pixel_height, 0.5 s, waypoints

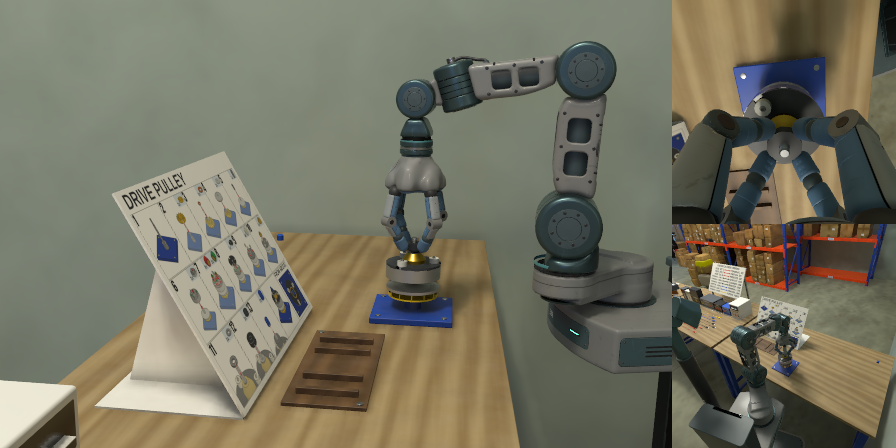R 149 331 1432, 1 100 0, 51 -1 -86, 32, tips 0 -25 158, 25 0 158, 0 26 158, -25 0 158. Base. Camera 473, 0 21 98, 100 -1 0

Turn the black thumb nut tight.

R413239142501629499482t500509496i487500494m500487494r512500494 B500500499
